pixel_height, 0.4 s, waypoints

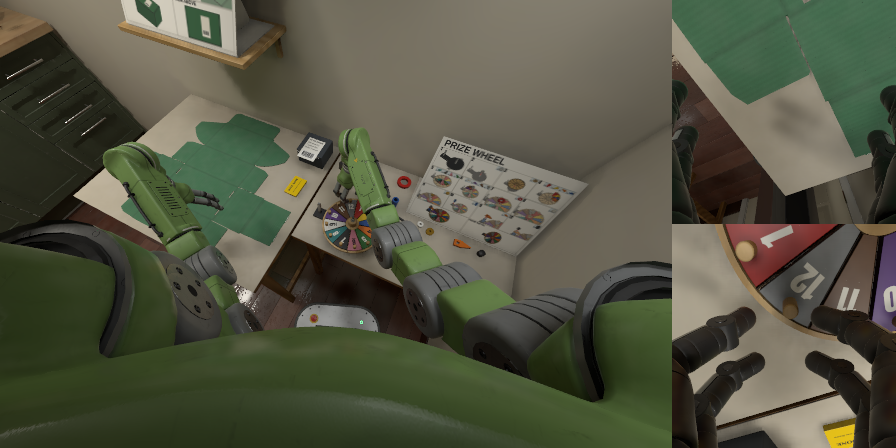R 50 724 474, -1 100 0, -73 -1 -68, 37, tips 19 -26 147, 18 26 147, -18 24 146, -18 -23 146. L -454 648 339, 0 100 0, 81 0 58, 126, tips 18 74 147, 18 -74 147, -18 -74 147, -18 74 147. Base. Camera 794, 0 90 43, 100 0 0

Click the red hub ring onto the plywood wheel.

R368184076508547504538t500481500i500520500m500522500r500478500 L195214146500500500500 B500500500
